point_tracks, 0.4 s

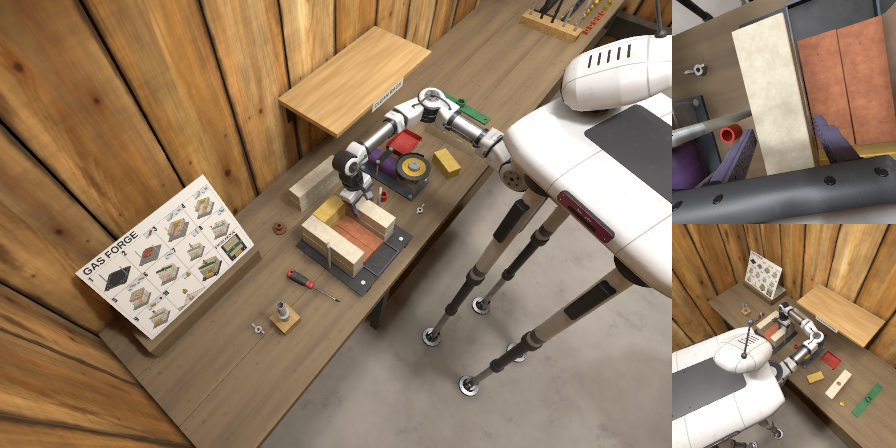R 97 -63 1385, 31 55 78, -63 73 -27, 70. Base. Camera 1252, -1 -53 -85
0: (353.6, 183.5, 1.292)
1: (370.6, 195.9, 1.397)
2: (354.8, 214.3, 1.373)
base: (0.000, 0.000, 0.000)

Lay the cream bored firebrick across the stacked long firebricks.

0: (355.9, 173.5, 1.256)
1: (372.2, 185.9, 1.364)
2: (354.9, 204.1, 1.344)
